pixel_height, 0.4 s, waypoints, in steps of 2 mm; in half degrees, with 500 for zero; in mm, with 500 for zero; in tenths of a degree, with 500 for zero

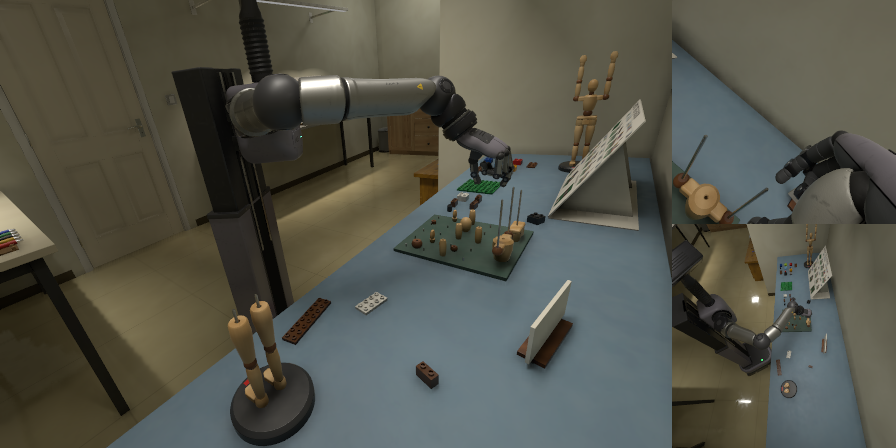R 289 214 616, 13 98 16, 75 1 -66, 22, tips 12 15 105, 12 63 105, 6 37 62, -9 34 55. Base. Camera 1143, -5 40 91, 99 12 0

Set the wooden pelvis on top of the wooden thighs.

R517174457499496499499t501499500i500501500m500500500r500501500 B500500500
